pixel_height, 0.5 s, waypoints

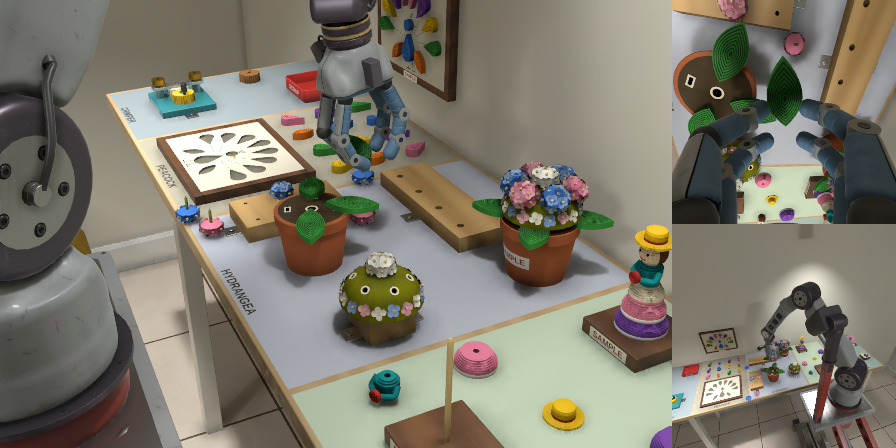R 26 436 981, 14 99 2, 83 -13 54, 26, tips 19 -20 146, 18 23 146, -18 20 146, -18 -19 145. Base. Camera 585, -2 48 87, 100 4 0

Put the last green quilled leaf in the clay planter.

R321152151484403485484t500502499i500497499m500499499r500500500 B500500500
